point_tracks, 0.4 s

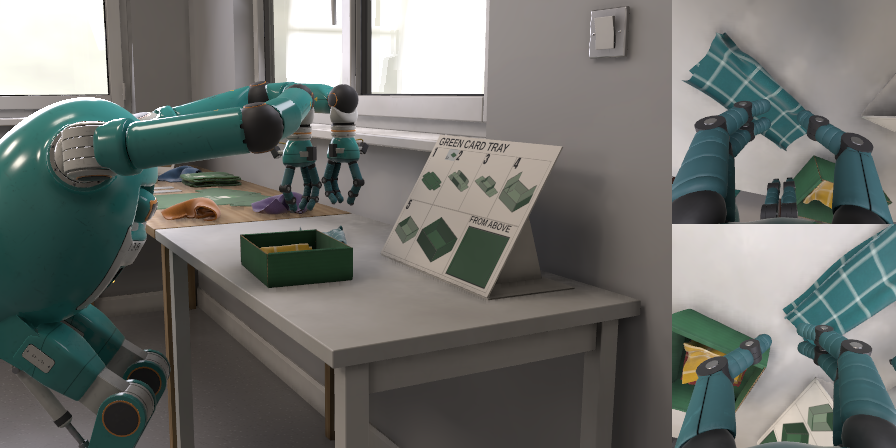R -82 -45 1775, 1 99 16, 59 -14 79, 28, tips 0 -22 145, 12 22 146, -12 23 146. L 19 -63 1883, 1 99 17, 69 12 -71, 29, tips 0 23 145, 12 -23 146, -12 -22 146. Base. Camera 365, -1 -99 -17
0: (297.9, 150.6, 1.756)
1: (292.1, 204.7, 1.756)
2: (305.4, 202.2, 1.794)
3: (0.000, -0.022, 0.145)
4: (0.012, 0.022, 0.146)
5: (-0.012, 0.023, 0.146)
10: (342.5, 147.1, 1.863)
11: (349.9, 197.9, 1.866)
12: (335.8, 196.0, 1.900)
13: (0.000, 0.023, 0.145)
14: (0.012, -0.023, 0.146)
15: (-0.012, -0.022, 0.146)
base: (0.000, 0.000, 0.000)

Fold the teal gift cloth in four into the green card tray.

0: (295.5, 151.6, 1.784)
1: (291.8, 205.0, 1.782)
2: (302.6, 202.2, 1.825)
3: (0.000, -0.025, 0.145)
4: (0.012, 0.023, 0.147)
10: (343.3, 149.3, 1.868)
11: (348.7, 200.2, 1.867)
12: (336.9, 197.9, 1.907)
13: (0.000, 0.024, 0.146)
14: (0.012, -0.023, 0.147)
15: (-0.012, -0.023, 0.147)
